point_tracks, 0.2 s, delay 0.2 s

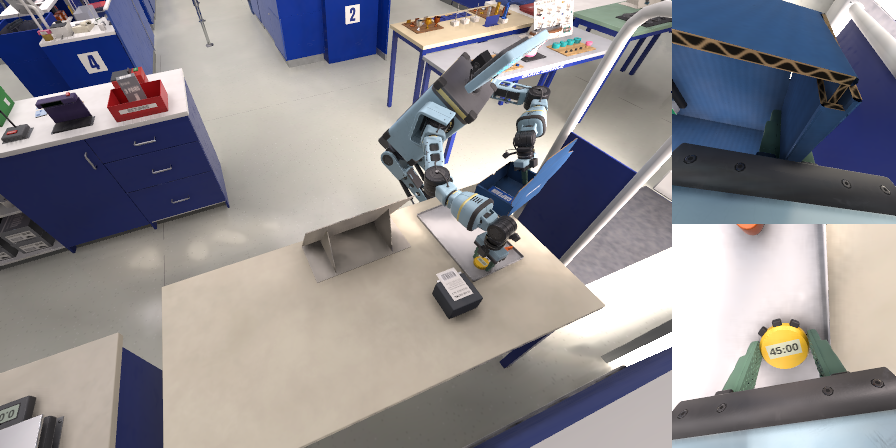R 572 148 1210, 4 64 77, 44 68 -59, 57. L 905 -206 1471, 30 84 45, 80 -48 36, 9. Base. Camera 1065, -5 -64 -76
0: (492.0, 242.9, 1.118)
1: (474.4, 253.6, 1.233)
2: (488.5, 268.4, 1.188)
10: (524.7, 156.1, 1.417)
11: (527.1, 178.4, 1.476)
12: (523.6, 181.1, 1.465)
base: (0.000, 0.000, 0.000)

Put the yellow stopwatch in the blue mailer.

0: (493.1, 228.9, 1.076)
1: (475.3, 242.1, 1.189)
2: (489.1, 255.8, 1.146)
10: (524.7, 156.0, 1.417)
11: (527.0, 178.6, 1.475)
12: (523.8, 181.0, 1.465)
